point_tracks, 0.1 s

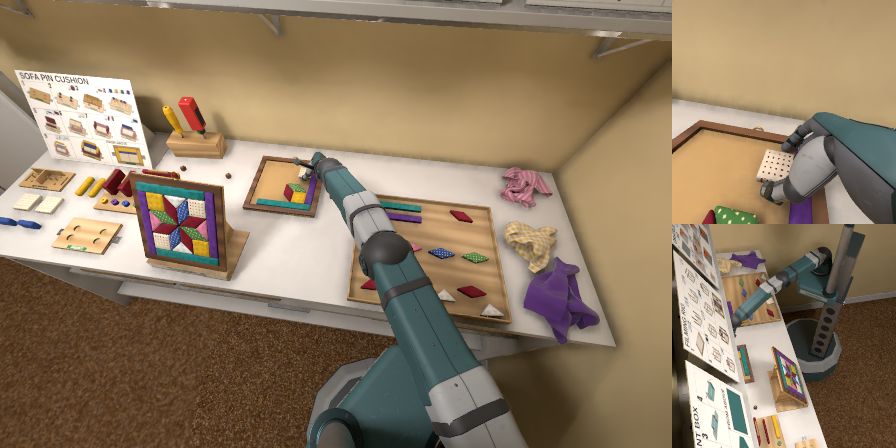R -107 -192 978, -55 28 79, 31 -81 50, 35, tips 15 12 124, 15 81 126, 6 44 70. Base. Head 46 58. Camera 754, 0 -53 -85
0: (322.3, 154.8, 0.883)
1: (302.9, 176.1, 0.964)
2: (308.4, 165.4, 0.992)
3: (0.015, 0.012, 0.124)
4: (0.015, 0.081, 0.126)
5: (0.006, 0.044, 0.070)
base: (0.000, 0.000, 0.000)
head: (0.804, 1.011)

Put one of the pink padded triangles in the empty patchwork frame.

0: (322.4, 154.8, 0.883)
1: (302.8, 176.1, 0.964)
2: (308.4, 165.3, 0.992)
5: (0.006, 0.044, 0.073)
